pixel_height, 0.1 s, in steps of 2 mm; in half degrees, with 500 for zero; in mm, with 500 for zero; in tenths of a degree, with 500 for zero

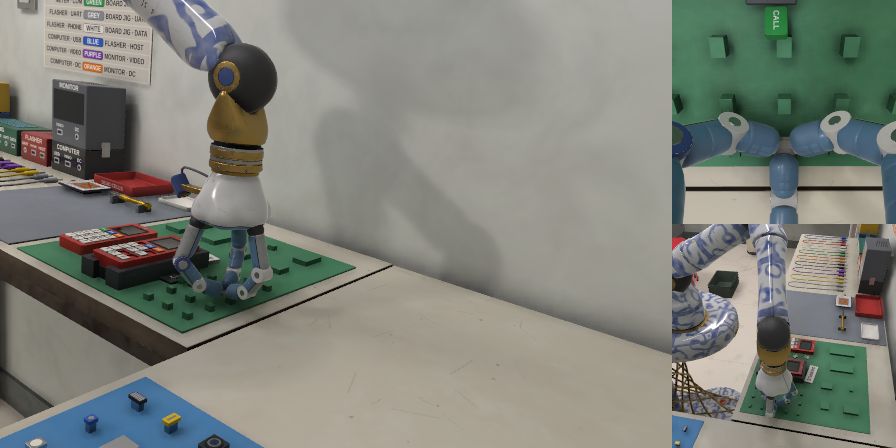R -99 259 621, 1 100 -1, 90 0 43, 9, tips 0 -12 133, 11 6 133, -11 6 133. Base. Camera 1122, 3 24 97, 99 -13 0

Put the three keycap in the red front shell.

R224293431500500500503t500498500i502501500m498501500 B500500500
